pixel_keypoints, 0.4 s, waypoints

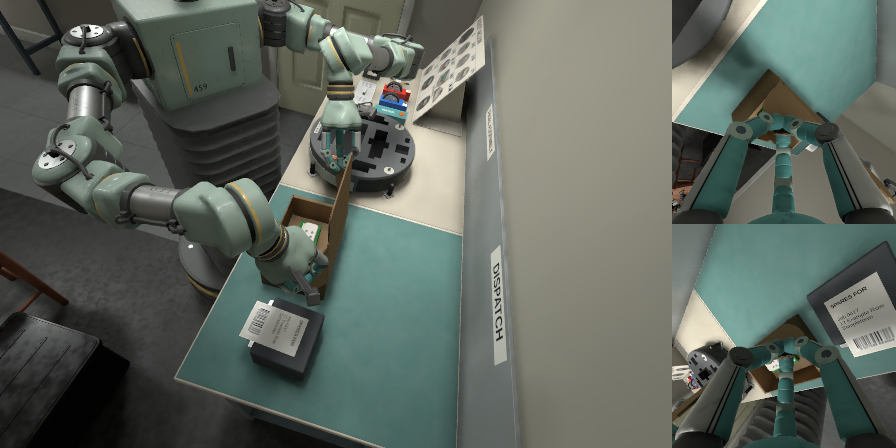R -48 89 581, 29 41 86, -95 22 22, 0, tips 0 -6 147, 7 2 146, -7 8 146. L 11 -137 758, 1 90 43, 90 19 -40, 0, tips 0 6 146, 7 -3 146, -8 -6 147. Base. Camera 710, 11 -59 -80

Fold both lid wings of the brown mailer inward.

R436533523471558524462556528t500510494i486494492m511488492 L495340497500419497491419489t500489494i485506491m514511490 B500500500
